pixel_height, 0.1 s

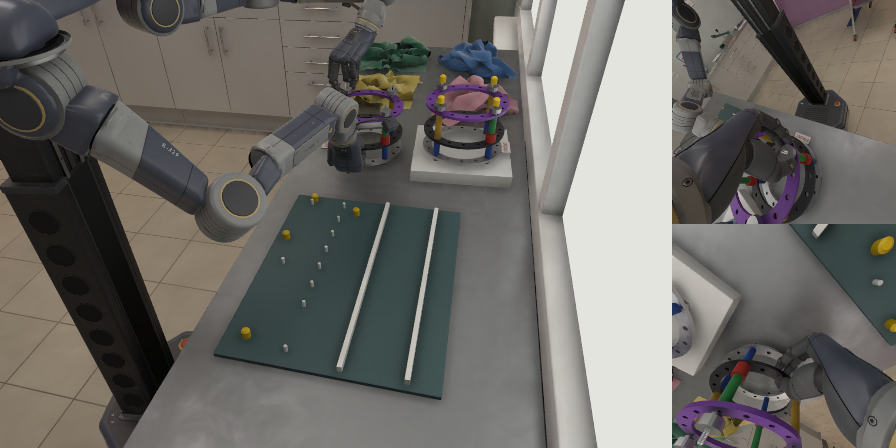R 28 588 1034, 19 31 93, -6 95 -30, 0, tips 15 39 123, 24 54 125, 6 53 126, -10 43 56, -22 42 51. L 2 501 1185, 0 100 0, 77 0 63, 22, tips 15 -26 125, 24 -63 125, 6 -65 126, -10 -42 58, -21 -41 53. Base. Camera 641, -3 62 79, 100 4 0

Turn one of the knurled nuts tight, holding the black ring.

R358147052500500500500t502526489i498490496m498475481r500499500l500500500 L345083146500488500508t500505500i500494500m500494500r500500501l500500500 B500500500
